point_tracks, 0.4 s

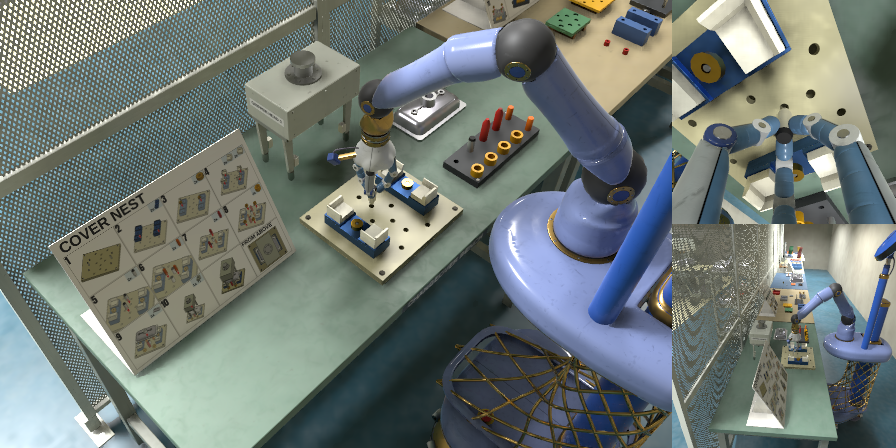R 82 -79 1470, 1 65 76, 25 -74 63, 11, tips 0 -13 146, 12 7 146, -12 7 146. Base. Camera 1146, 0 -65 -76
0: (373.8, 147.8, 1.379)
1: (370.3, 192.6, 1.460)
2: (373.3, 182.7, 1.480)
3: (0.000, -0.013, 0.146)
4: (0.012, 0.007, 0.146)
5: (-0.012, 0.007, 0.146)
base: (0.000, 0.000, 0.000)

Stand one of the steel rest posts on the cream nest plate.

0: (372.4, 153.4, 1.392)
1: (369.8, 197.0, 1.474)
2: (372.5, 188.3, 1.492)
3: (0.000, 0.007, 0.134)
4: (-0.012, -0.007, 0.128)
5: (0.013, -0.009, 0.127)
